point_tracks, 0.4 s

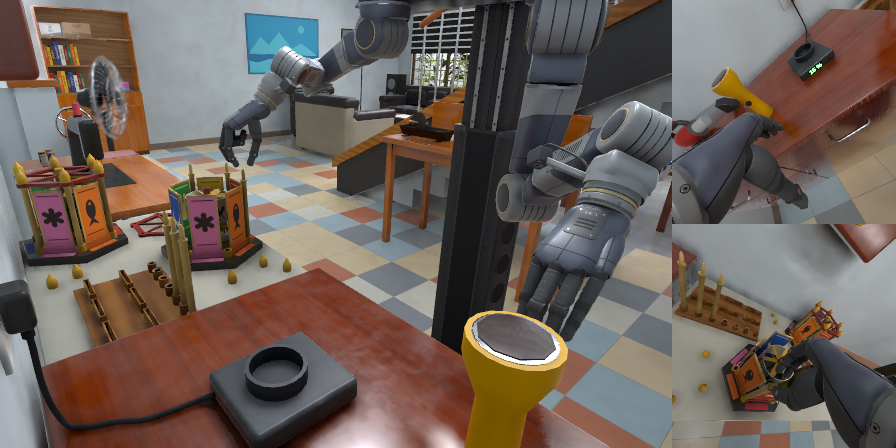R -216 -147 944, -5 94 35, -94 7 -33, 18, tips 15 31 125, 23 63 126, 6 63 125, -10 40 66, -22 39 59. L 264 110 508, -1 93 37, 78 -23 59, 96, tips 15 12 123, 21 -106 124, 4 -106 125, -13 -107 122, -28 -104 102. Base. Camera 1181, 1 -93 -37
0: (240.0, 105.5, 0.902)
1: (250.0, 159.1, 0.950)
2: (233.5, 159.5, 0.937)
3: (0.015, 0.031, 0.125)
4: (0.023, 0.063, 0.126)
5: (0.006, 0.063, 0.125)
6: (-0.010, 0.040, 0.066)
7: (-0.022, 0.039, 0.059)
10: (567.8, 221.8, 0.464)
11: (567.4, 296.0, 0.542)
12: (523.2, 329.0, 0.474)
13: (0.015, 0.012, 0.123)
14: (0.021, -0.106, 0.124)
15: (0.004, -0.106, 0.125)
16: (-0.013, -0.107, 0.122)
17: (-0.028, -0.104, 0.102)
base: (0.000, 0.000, 0.000)

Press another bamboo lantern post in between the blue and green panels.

0: (219.4, 93.4, 0.823)
1: (232.5, 152.4, 0.871)
2: (213.3, 152.9, 0.859)
3: (0.015, 0.030, 0.125)
4: (0.023, 0.064, 0.126)
5: (0.006, 0.064, 0.126)
7: (-0.021, 0.039, 0.059)
10: (567.5, 222.2, 0.464)
11: (567.1, 296.3, 0.542)
12: (522.8, 329.4, 0.474)
